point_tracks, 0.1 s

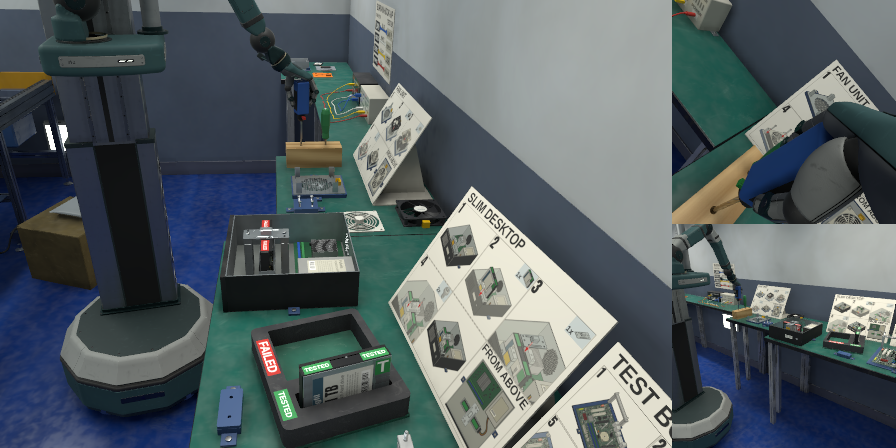R -115 -403 1697, 3 88 48, 94 -19 29, 36, tips 17 21 124, 21 71 124, 4 73 125. Base. Camera 661, 2 -88 -47
0: (297.9, 63.7, 1.639)
1: (291.9, 102.0, 1.689)
2: (308.2, 99.9, 1.706)
3: (0.017, 0.021, 0.124)
4: (0.021, 0.071, 0.124)
5: (0.004, 0.073, 0.125)
base: (0.000, 0.000, 0.000)

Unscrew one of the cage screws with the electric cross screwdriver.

0: (292.8, 51.0, 1.598)
1: (289.0, 90.3, 1.650)
2: (301.5, 88.9, 1.661)
3: (0.020, 0.061, 0.109)
4: (0.021, 0.051, 0.118)
5: (0.005, 0.054, 0.119)
